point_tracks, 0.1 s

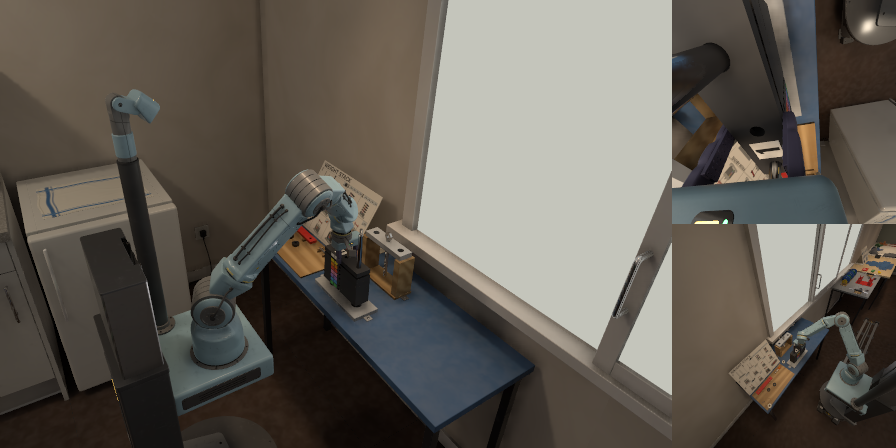R 15 122 1651, -4 86 51, -84 25 -49, 55. Base. Camera 1108, 3 -86 -50
0: (340.9, 228.8, 1.590)
1: (348.3, 255.8, 1.669)
2: (330.1, 262.0, 1.633)
base: (0.000, 0.000, 0.000)

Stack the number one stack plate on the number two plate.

0: (340.1, 230.1, 1.590)
1: (343.0, 258.5, 1.660)
2: (334.4, 261.5, 1.643)
